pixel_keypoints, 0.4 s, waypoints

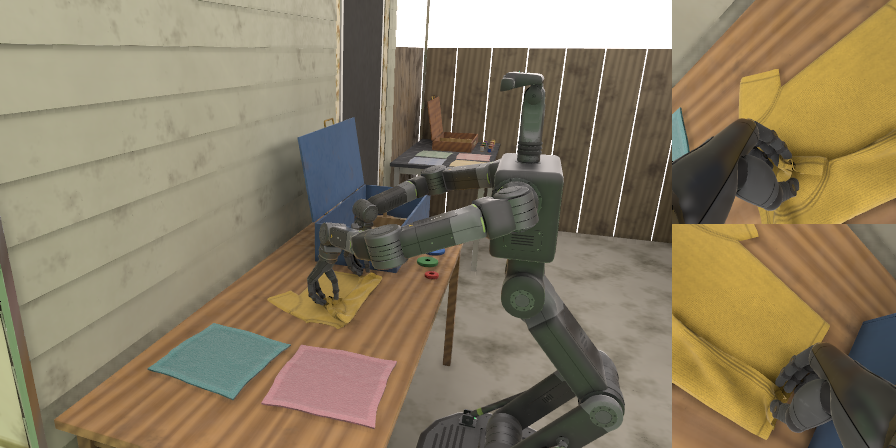R 97 169 1891, 45 89 12, -83 36 43, 17, tips 15 31 124, 21 63 125, 4 63 125, -12 64 121, -28 66 109. L -19 234 1677, 38 91 15, 86 -28 -43, 24, tips 15 -28 124, 21 -67 126, 4 -67 125, -12 -66 121, -27 -69 109. Base. Camera 1572, 1 -95 -31

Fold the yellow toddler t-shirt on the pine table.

R512523498532566498520571501t500496500i500504500m500505500r500504500l500504500 L480556498502604497485609501t500507500i500491500m501491500r500493500l500494500 B500500500
